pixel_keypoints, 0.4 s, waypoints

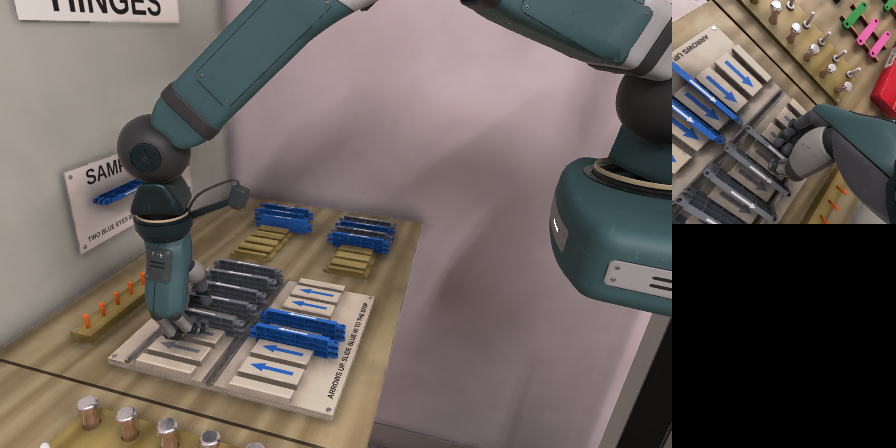R -187 119 616, 13 50 86, -24 86 -46, 17, tips 15 31 124, 24 63 125, 6 62 125. Base. Camera 414, 4 -91 -41

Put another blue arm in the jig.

R325573499371605501359646497t500500500i500500500m500500500 B500500500
